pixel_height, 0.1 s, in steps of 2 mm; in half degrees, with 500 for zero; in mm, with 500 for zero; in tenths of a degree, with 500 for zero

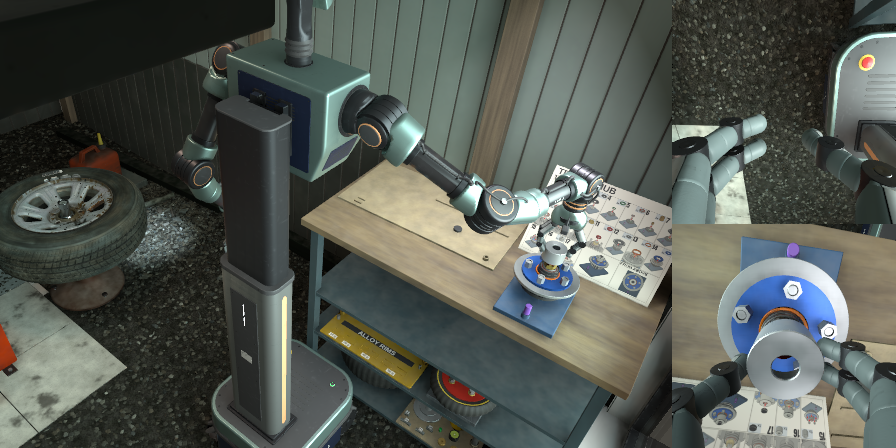R 681 981 1181, 0 100 0, -90 0 43, 53, tips 0 -35 145, 12 35 147, -12 35 147. L -289 1368 1514, -11 99 6, 73 12 -67, 30, tips 0 24 145, 12 -23 147, -12 -23 147. Base. Camera 2028, 4 62 79, 100 -6 0

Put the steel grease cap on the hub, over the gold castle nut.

R555247524500500500485t500517496i500486498m500486497 L234257330500500500501t500500500i500500500m500500500
